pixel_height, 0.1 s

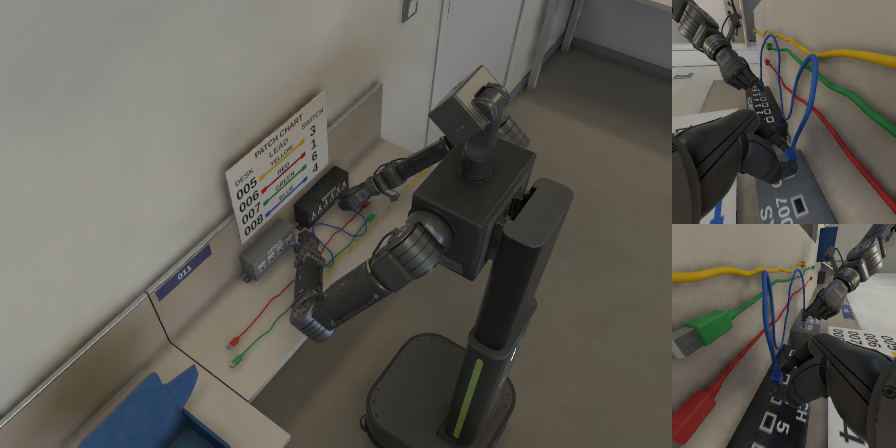R -11 1512 1351, -61 65 44, -59 -1 -81, 4, tips 13 27 104, 13 50 105, 5 38 52, -9 36 47, -18 35 43. L -147 1516 1177, -60 66 45, -58 2 -81, 5, tips 12 -26 104, 13 -50 105, 5 -37 54, -9 -35 49, -18 -34 44. Base. Camera 1554, -2 77 64, 100 2 0

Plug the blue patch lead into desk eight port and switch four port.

R340202041498500501496t501512497i502488496m500500500r500500500l500500500 L297245039501499500495t501494499i501505498m500500500r500500500l500500499 B500500500
